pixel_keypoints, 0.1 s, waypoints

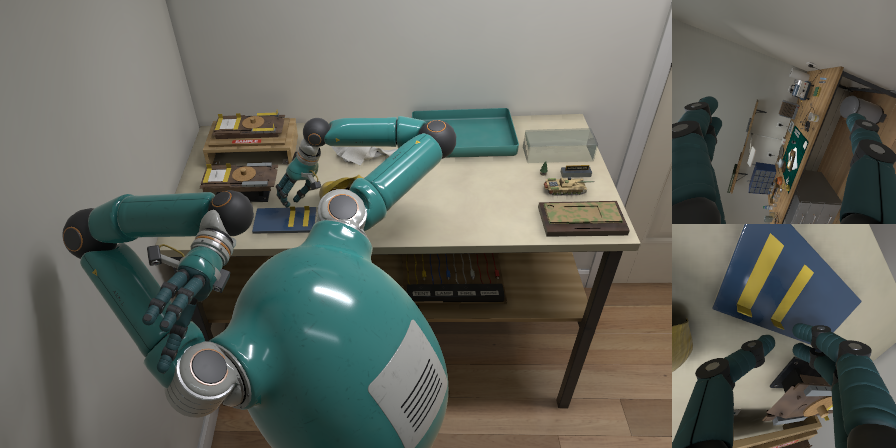R -123 -70 1687, -32 68 65, -79 18 -58, 17, tips 0 -18 146, 12 17 147, -12 16 147. L -234 159 826, -29 75 -59, -18 57 80, 126, tips 0 75 145, 12 -74 147, -12 -74 147. Camera 1131, -7 -73 -68

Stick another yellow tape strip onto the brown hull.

R468421508459467505452469510t500508500i500492500m500492500 L364568500
